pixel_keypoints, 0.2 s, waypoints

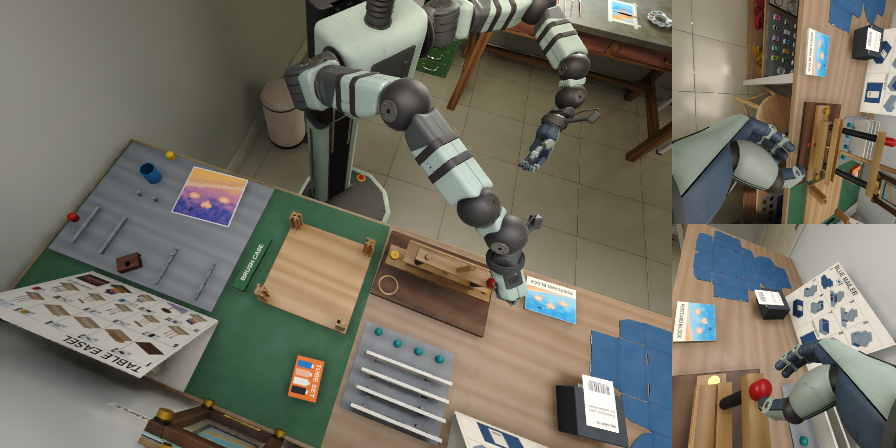R 368 129 715, 12 16 98, 40 90 -20, 36, tips 12 15 104, 20 63 105, 5 64 105, -9 34 55. L 539 -169 889, -73 63 -27, -24 -61 -76, 20, tips 12 -23 105, 18 -55 105, 3 -55 105, -10 -56 102. Base. Camera 962, 3 -42 -91

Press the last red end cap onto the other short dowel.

R699578447665563455677595455t500500500i499500500m499500500r500500499 L715372500694402504691414496t500500500i500500500m500501500r500500500 B501500500
